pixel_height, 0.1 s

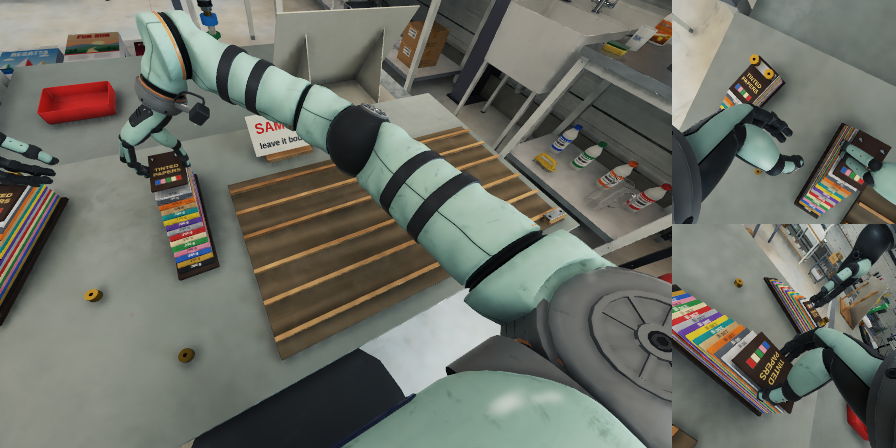R -287 345 333, 1 100 2, -89 2 -45, 53, tips 15 6 105, 18 71 105, 3 71 106. L -391 281 254, 69 69 21, 70 -72 5, 30, tips 13 -18 104, 20 -60 106, 5 -61 105. Base. Head -26 46. Camera 429, 8 84 54, 100 -9 0

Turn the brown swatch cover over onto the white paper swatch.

R164165084500500500486t500517499i500490499m500494499 L043166147500500500501t500501500i500500500m500500500 B500500500
